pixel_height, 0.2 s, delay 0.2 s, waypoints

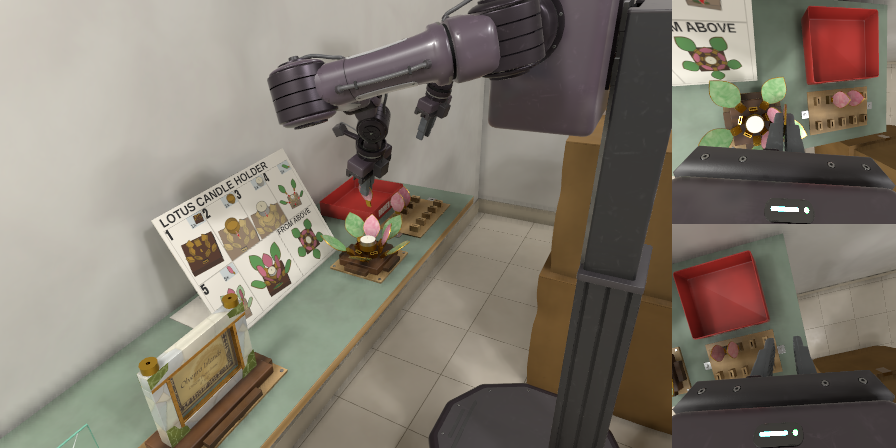R 215 511 1433, -26 94 22, 66 1 75, 24. L 29 531 1123, -11 92 37, 68 -20 71, 2. Base. Camera 713, -4 48 87, 100 9 0

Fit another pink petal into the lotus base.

R423133202 L351212155506508494498 B500499500
